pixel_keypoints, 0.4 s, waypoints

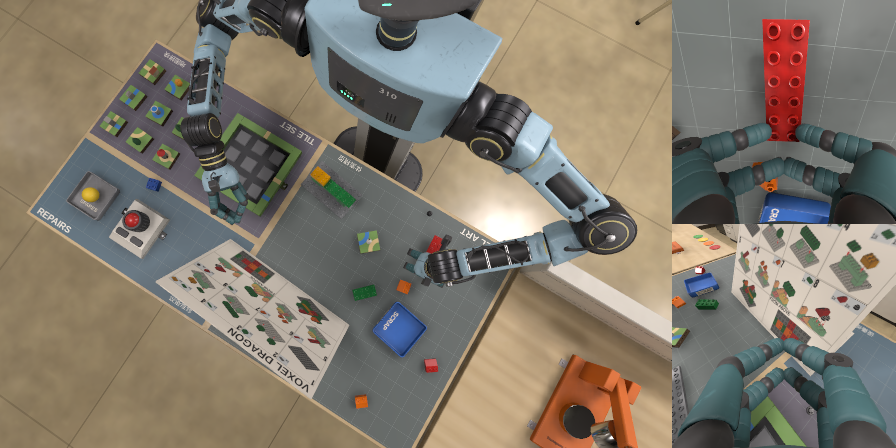R -253 -21 966, 21 86 46, -97 26 -3, 0, tips 19 -7 130, 19 7 130, -19 6 130, -19 -7 130. L 246 127 1083, 1 15 99, 88 46 -7, 20, tips 19 18 108, 19 -19 109, -19 -6 107, -19 6 107. Base. Camera 1115, -1 -15 -99

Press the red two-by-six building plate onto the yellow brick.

R382420500403484500393488500t500501499i500497498m500496499r500503499 L548510447548520454539514453t500495497i500509494m500505496r500494496 B500500500
